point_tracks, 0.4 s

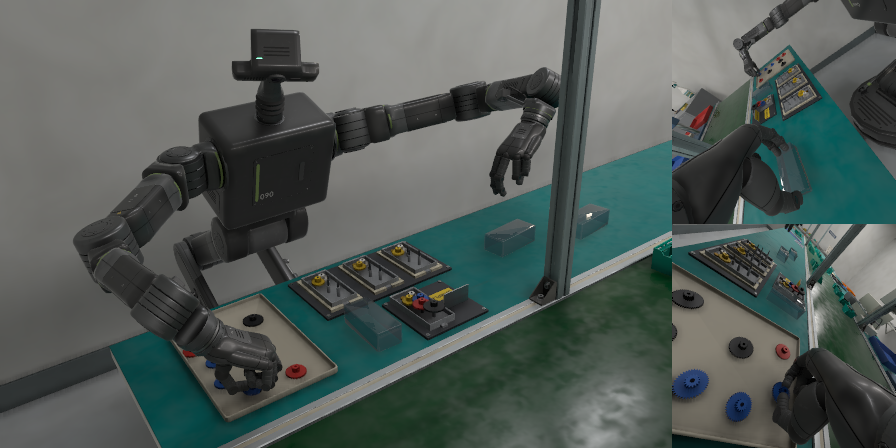R -128 262 983, 7 90 43, 94 -20 28, 0, tips 18 35 106, 19 56 107, 6 43 70, -10 40 62, -21 40 56. L 384 -88 1382, 6 90 43, 74 -33 59, 59, tips 15 -10 125, 24 -84 125, 6 -84 125, -10 -40 66, -21 -39 60. Base. Camera 661, -7 -90 -43
0: (243.5, 326.7, 0.931)
1: (247.1, 391.7, 0.981)
2: (259.5, 388.2, 0.986)
3: (0.018, 0.035, 0.106)
4: (0.019, 0.056, 0.107)
5: (0.006, 0.043, 0.070)
6: (-0.010, 0.040, 0.062)
7: (-0.021, 0.040, 0.056)
10: (511.9, 130.9, 1.331)
11: (519.0, 178.1, 1.405)
12: (498.3, 188.7, 1.359)
13: (0.015, -0.010, 0.125)
14: (0.024, -0.084, 0.125)
15: (0.006, -0.084, 0.125)
16: (-0.010, -0.040, 0.066)
17: (-0.021, -0.039, 0.060)
base: (0.000, 0.000, 0.000)

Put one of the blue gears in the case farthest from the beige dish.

0: (274.7, 291.1, 0.976)
1: (276.7, 355.2, 1.024)
2: (288.1, 351.6, 1.031)
3: (0.018, 0.039, 0.104)
4: (0.020, 0.052, 0.105)
5: (0.006, 0.043, 0.066)
6: (-0.010, 0.040, 0.059)
7: (-0.021, 0.040, 0.053)
10: (512.0, 130.9, 1.331)
11: (519.1, 178.1, 1.406)
12: (498.3, 188.7, 1.359)
13: (0.015, -0.009, 0.125)
